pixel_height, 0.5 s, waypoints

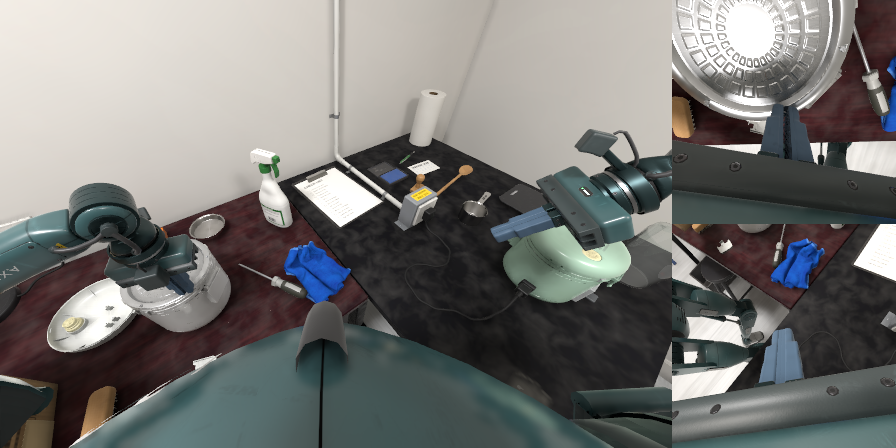R 273 282 239, -70 71 8, 12 1 99, 0. L -302 413 209, -1 100 0, 94 1 34, 4. Base. Head -2 47. Camera 578, 0 74 68, 100 0 0

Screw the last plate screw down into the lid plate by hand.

R501231296500500500503 L183286165499628500496
